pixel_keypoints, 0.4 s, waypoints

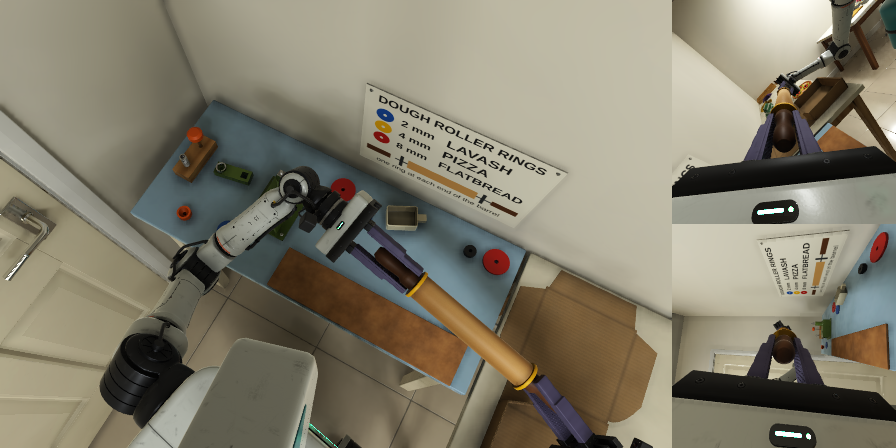R 350 282 859, -59 -80 13, -22 32 92, 33. L 130 95 878, 76 65 -7, -59 73 34, 33. Base. Camera 1130, 0 -35 -94

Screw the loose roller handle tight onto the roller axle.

R742825501701737516695738481 L520512500567581512574574486 B500500500
